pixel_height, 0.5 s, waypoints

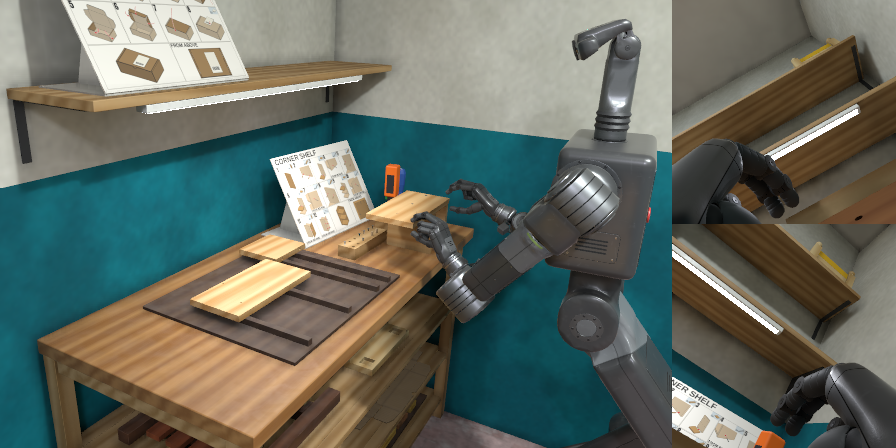R 376 515 1700, -83 29 48, -23 -96 18, 37, tips 15 21 124, 24 73 126, 6 73 125, -10 40 66, -22 39 60. L 245 548 1532, -76 -2 65, -1 100 1, 26, tips 15 -26 124, 24 -67 125, 6 -67 125, -10 -41 66, -21 -39 60. Base. Camera 689, 1 34 94, 100 -3 0

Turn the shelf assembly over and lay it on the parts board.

R451209140519492527501t500500500i500500500m500500500r500500501l500500500 L415226141500500500499t500500499i500500500m500500500r500500500l500500500 B500500500
